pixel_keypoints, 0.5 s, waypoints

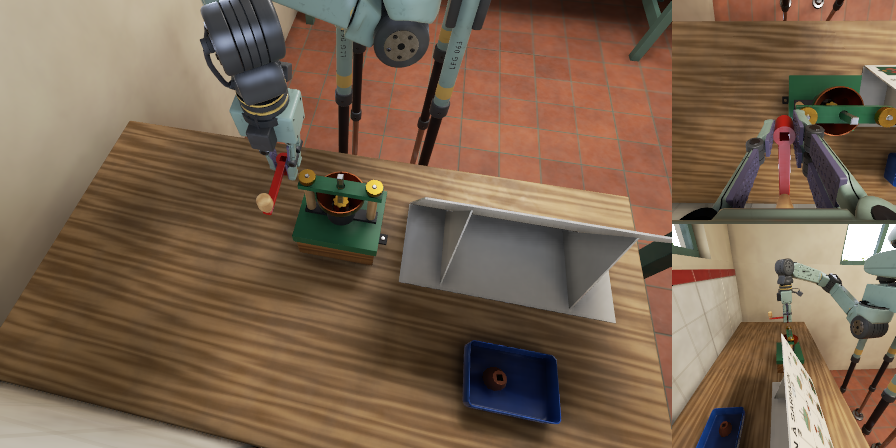R -87 -103 604, 3 39 92, 98 18 -11, 22. Base. Camera 725, -2 -46 -89

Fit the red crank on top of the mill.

R498313441489396446510401446 B500500500
